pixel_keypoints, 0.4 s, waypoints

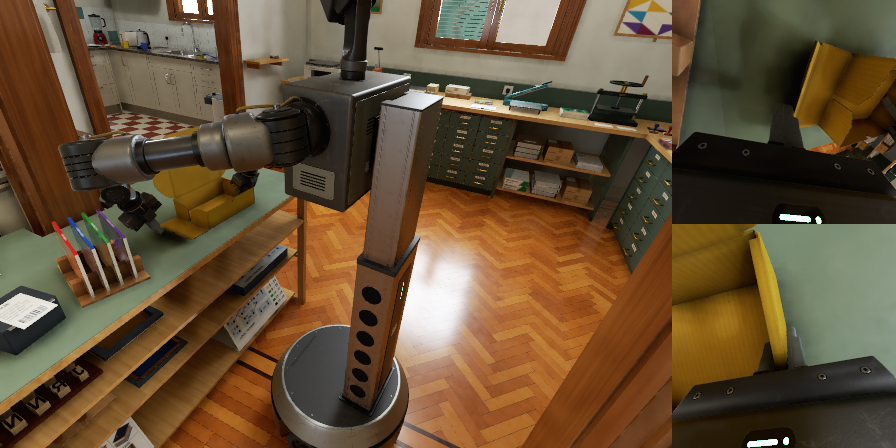R -401 -122 1432, -44 63 64, 48 -44 76, 10. L -575 17 1122, 16 58 80, 45 -76 46, 0. Base. Camera 1479, 5 -85 -52

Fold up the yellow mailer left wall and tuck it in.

R412428506401461509404458502 L301473505328499509322510506 B500500500
